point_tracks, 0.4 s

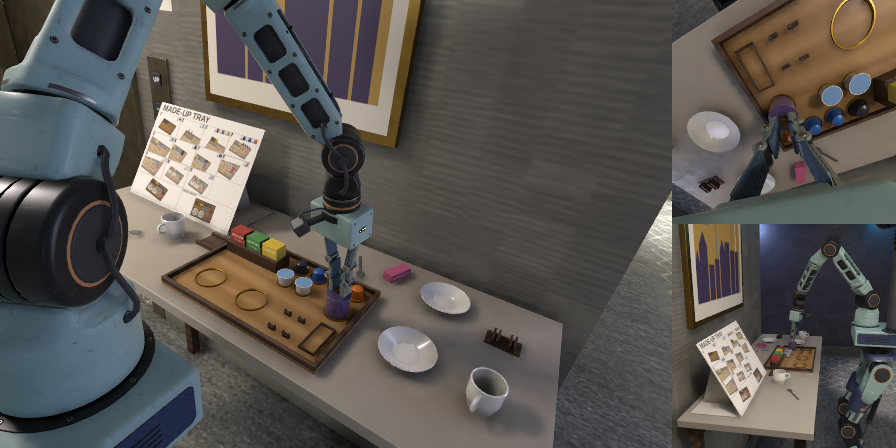R 8 117 729, -1 83 56, -74 -38 55, 15. Base. Camera 521, 10 -88 -46
0: (340.1, 232.9, 0.662)
1: (346.0, 286.6, 0.719)
2: (332.6, 278.2, 0.739)
base: (0.000, 0.000, 0.000)

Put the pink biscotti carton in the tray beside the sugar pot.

0: (340.7, 228.7, 0.658)
1: (349.0, 284.7, 0.712)
2: (330.7, 273.3, 0.739)
